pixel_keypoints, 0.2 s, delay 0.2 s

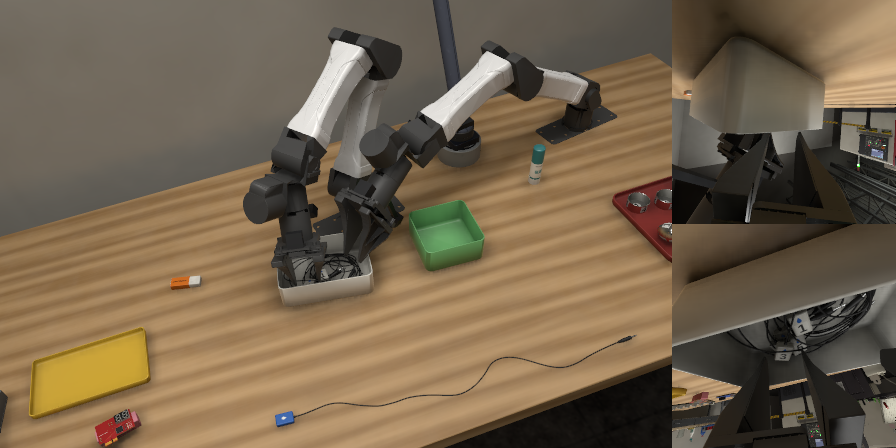R -55 105 1136, 14 97 21, 99 -13 -6, 44. L 37 55 1130, -53 83 -15, 72 36 -60, 34. Camera 1738, -11 -70 -71

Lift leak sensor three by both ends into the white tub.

R458469477451564478485558478 L551449486529537487508521487
